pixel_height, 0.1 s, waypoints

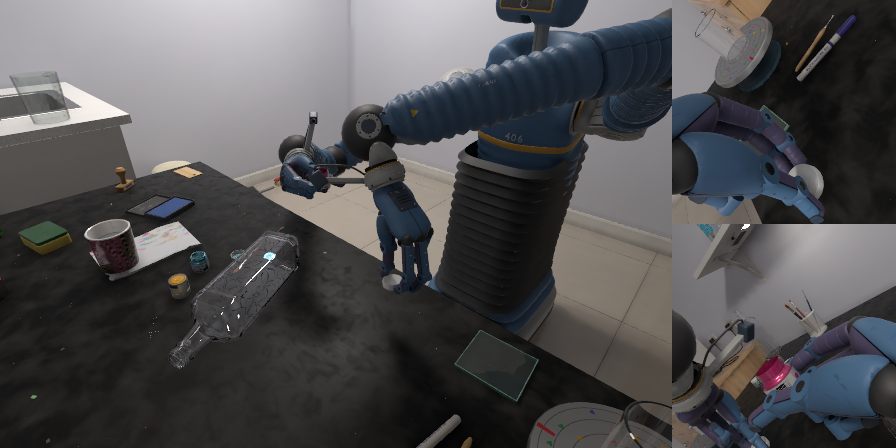R -11 279 624, 73 4 -69, -68 -8 -73, 9, tips 17 30 145, 15 70 142, 6 38 67, -9 36 58. L 89 378 472, 0 100 1, -52 -1 85, 29, tips 15 -18 145, 24 -62 142, 6 -62 142, -9 -36 58. Camera 459, -1 50 86, 100 1 0

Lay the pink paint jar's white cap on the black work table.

R320186168500497500491t500513499i501482495m501500500r500500500 L391298035500494499485t500490500i499506498m500503499r500500500
